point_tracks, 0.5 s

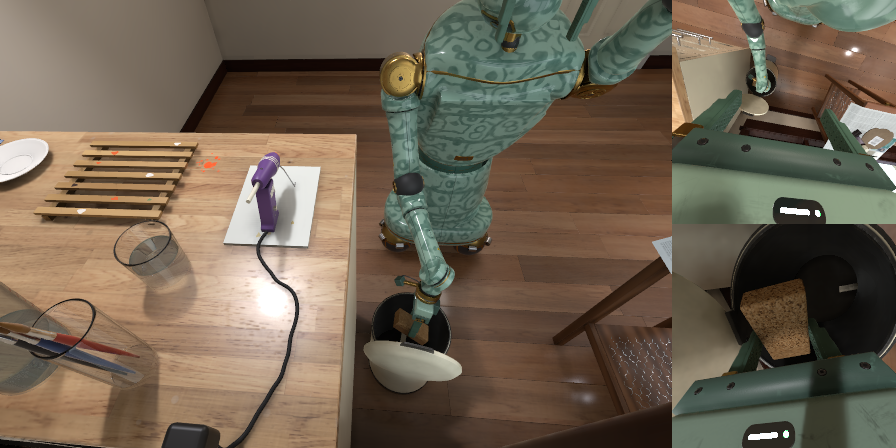R 235 307 1014, -18 82 54, 25 -49 83, 61. L 348 -332 576, 5 62 79, 100 3 -9, 110. Camera 1381, -5 -62 -78
0: (424.9, 295.7, 0.950)
1: (411.2, 333.6, 0.980)
2: (412.8, 313.9, 1.048)
10: (571.2, -57.0, 0.481)
11: (575.6, 30.9, 0.570)
12: (497.0, 32.2, 0.581)

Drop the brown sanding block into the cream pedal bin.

0: (420.7, 304.3, 0.983)
1: (407.9, 339.3, 1.019)
2: (409.4, 322.2, 1.078)
10: (571.3, -56.8, 0.481)
11: (575.6, 31.0, 0.570)
12: (497.0, 32.3, 0.581)
